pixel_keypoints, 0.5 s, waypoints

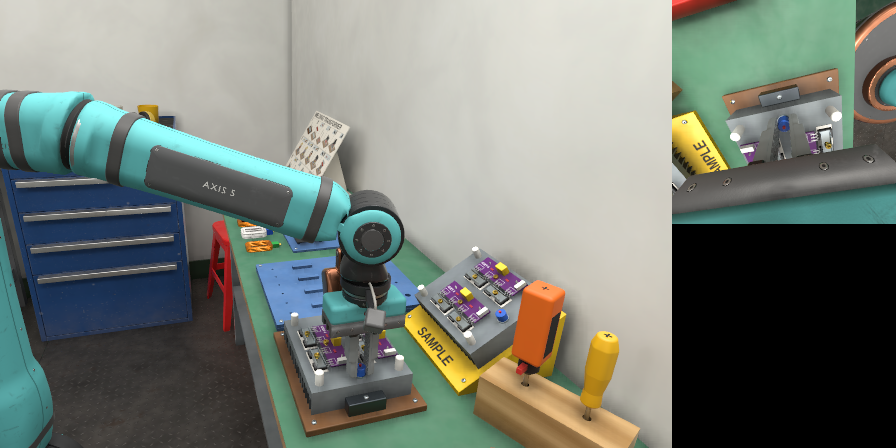R 36 213 691, -3 93 36, -95 8 -30, 15. Base. Camera 497, 3 -93 -36

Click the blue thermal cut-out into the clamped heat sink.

R527609502529711499517715505 B500500500
